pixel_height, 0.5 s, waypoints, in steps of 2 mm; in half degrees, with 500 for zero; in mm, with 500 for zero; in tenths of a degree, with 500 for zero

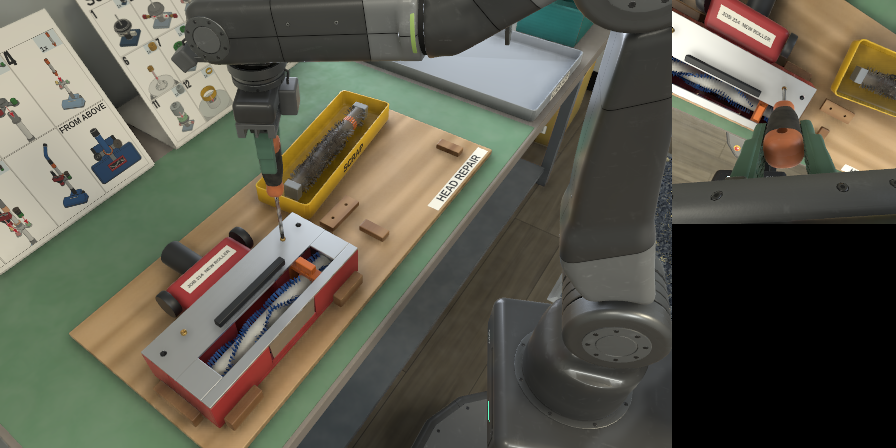R -105 483 570, -1 100 0, 6 0 100, 31. Base. Camera 1600, -3 74 67, 100 3 0

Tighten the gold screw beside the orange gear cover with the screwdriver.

R269150561500397499491 B500500500
